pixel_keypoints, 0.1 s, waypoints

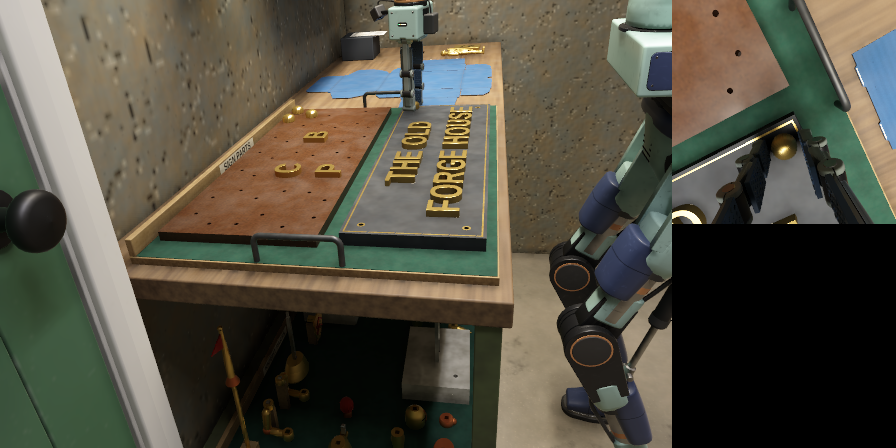R 160 -263 1134, 9 88 46, 45 -45 77, 34. Base. Camera 1202, -9 -89 -46

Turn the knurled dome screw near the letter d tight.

R574221501578316496574304506 B500500500
